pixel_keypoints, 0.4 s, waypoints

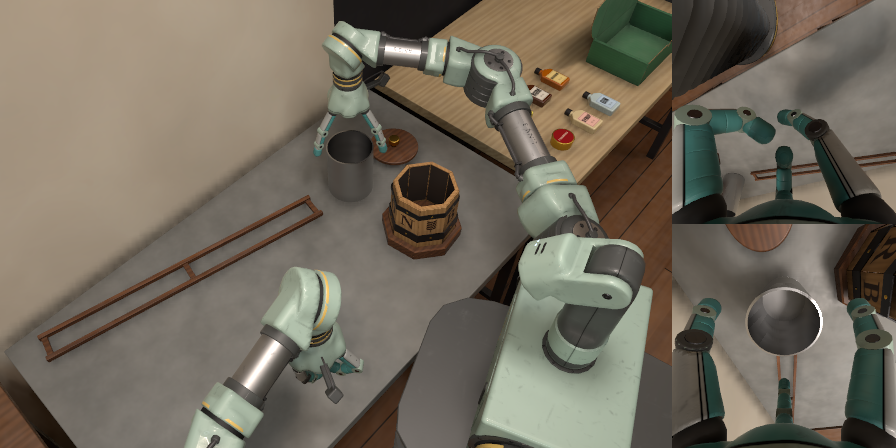R 29 -196 1350, 4 60 80, 4 80 -60, 142, tips 0 -82 147, 71 41 147, -71 41 147. L -29 243 1001, 3 60 80, -64 62 -45, 10, tips 0 0 146, 17 -9 108, -17 -10 108. Base. Camera 1131, -3 -60 -80

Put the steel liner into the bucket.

R511307503510331502514410503t500503500i498499500m502499500 L477669500t500499500i500500500m500500500
